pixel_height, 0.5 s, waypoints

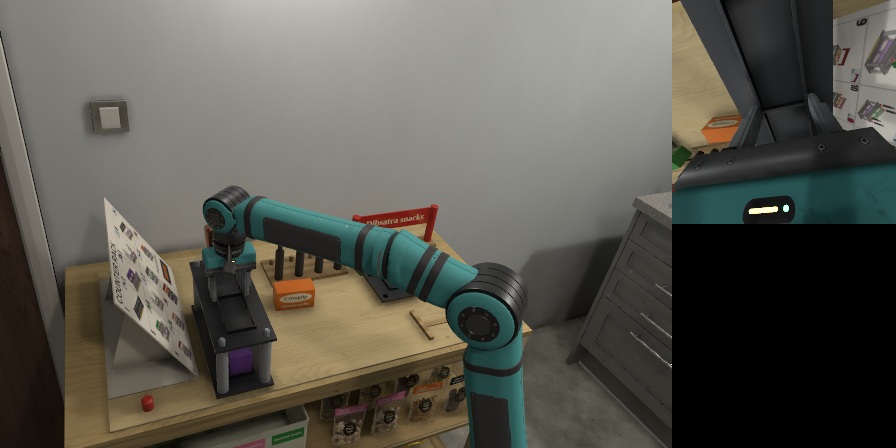R -166 810 958, 0 100 0, -92 0 -38, 63. Camera 985, 5 53 85, 100 -10 0

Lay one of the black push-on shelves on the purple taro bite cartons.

R229295166500500500492
